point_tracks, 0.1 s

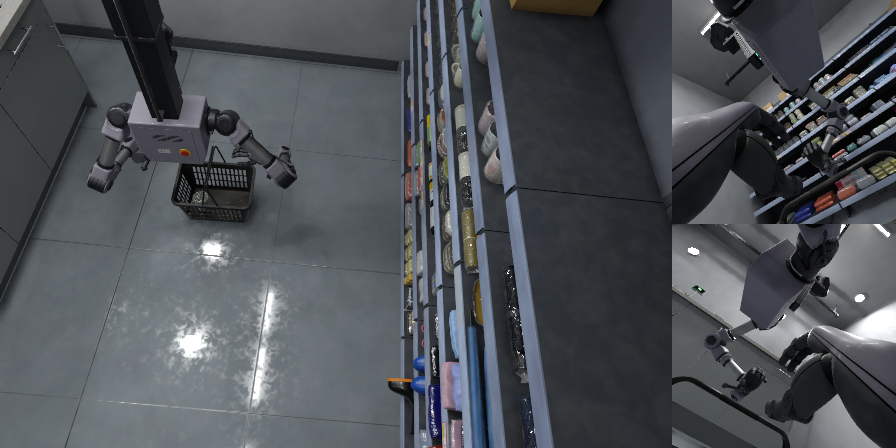R -508 -332 2401, -97 10 21, -23 -48 -85, 52, tips 15 13 124, 24 81 125, 5 80 126, -14 81 122, -35 81 109. L -801 -351 2385, 92 20 32, -38 44 81, 52, tips 15 -13 125, 24 -80 126, 5 -80 125, -14 -80 122, -35 -80 109. Base. Camera 2431, 8 -48 -87
0: (258.1, 155.3, 2.376)
1: (238.9, 162.4, 2.431)
2: (233.2, 154.1, 2.370)
3: (0.015, 0.013, 0.124)
4: (0.024, 0.081, 0.125)
5: (0.005, 0.080, 0.126)
6: (-0.014, 0.081, 0.122)
7: (-0.035, 0.081, 0.109)
10: (153.1, 148.3, 2.346)
11: (177.0, 158.2, 2.414)
12: (178.6, 150.2, 2.355)
13: (0.015, -0.013, 0.125)
14: (0.024, -0.080, 0.126)
15: (0.005, -0.080, 0.125)
16: (-0.014, -0.080, 0.122)
17: (-0.035, -0.080, 0.109)
base: (0.000, 0.000, 0.000)

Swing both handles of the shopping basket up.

done
